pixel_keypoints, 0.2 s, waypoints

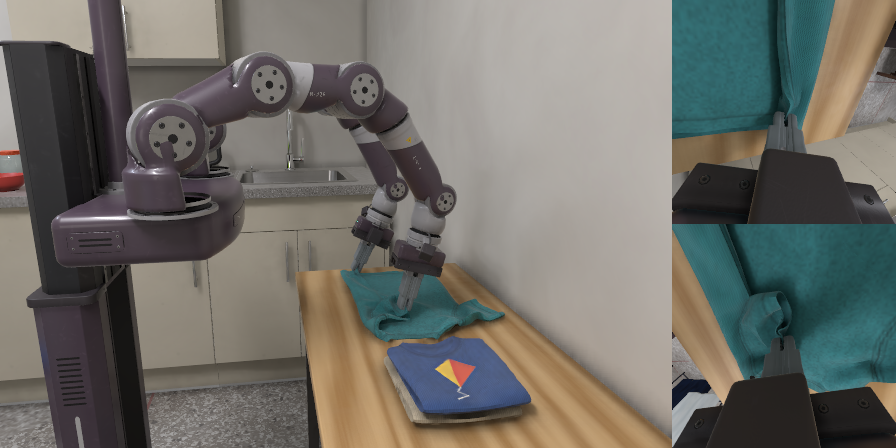R 141 161 972, -24 95 19, 97 21 15, 3. L 54 109 1227, -41 90 15, -91 -38 -17, 2. Base. Camera 421, -1 -97 -23

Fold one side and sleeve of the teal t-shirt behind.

R584539503564620503572622502 L539500501518561501523564500 B500500500
